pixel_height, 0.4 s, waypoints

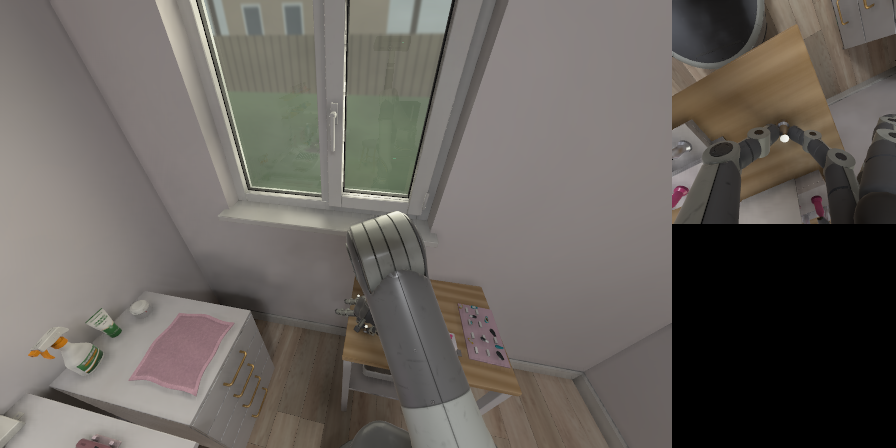R 119 856 441, -5 100 4, -76 -6 65, 10, tips 0 -18 176, 30 121 160, 0 15 179, -30 122 160. Base. Camera 891, 0 62 79, 100 0 0

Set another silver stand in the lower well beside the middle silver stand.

R366325040501500501490t500513494i500494505m500480490r500494505 B500500500
